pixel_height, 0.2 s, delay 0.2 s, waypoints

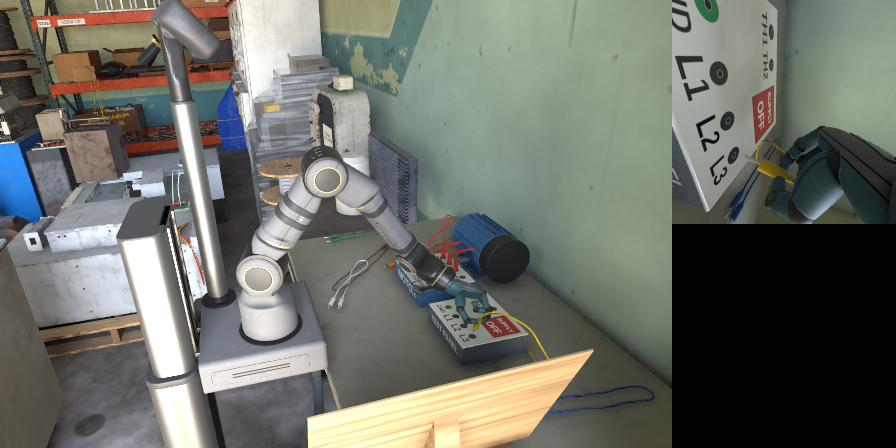R 294 660 877, 21 67 -72, 97 -5 24, 2, tips 15 28 90, 17 47 92, 5 39 52. Base. Camera 764, -2 41 91, 100 6 0

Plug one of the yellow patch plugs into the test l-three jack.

R481324102500500500498t502511495i501490494m500500500 B500501500
